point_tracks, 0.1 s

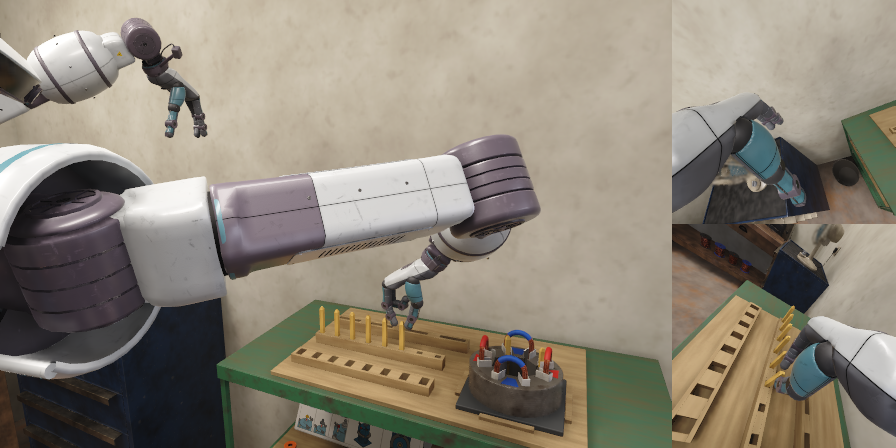R 164 241 1118, 2 98 20, -81 -11 58, 6, tips 21 39 153, 23 78 155, 9 54 92. L -413 -256 1239, 3 98 20, -30 20 -93, 119, tips 21 14 152, 30 -130 154, 6 -130 154. Base. Camera 582, -3 -98 -20
0: (401.3, 273.6, 1.093)
1: (405.5, 320.8, 1.110)
2: (396.0, 318.4, 1.125)
3: (0.021, 0.039, 0.153)
4: (0.023, 0.078, 0.155)
5: (0.009, 0.054, 0.092)
10: (181.1, 84.9, 1.214)
11: (169.0, 130.4, 1.174)
12: (199.9, 129.9, 1.303)
13: (0.021, 0.014, 0.152)
14: (0.030, -0.130, 0.154)
15: (0.006, -0.130, 0.154)
base: (0.000, 0.000, 0.000)

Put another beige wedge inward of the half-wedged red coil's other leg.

0: (401.0, 274.4, 1.094)
1: (404.2, 321.4, 1.113)
2: (396.7, 319.4, 1.125)
3: (0.021, 0.043, 0.153)
4: (0.024, 0.074, 0.155)
5: (0.009, 0.054, 0.093)
10: (180.9, 84.9, 1.214)
11: (168.9, 130.4, 1.174)
12: (199.8, 129.9, 1.303)
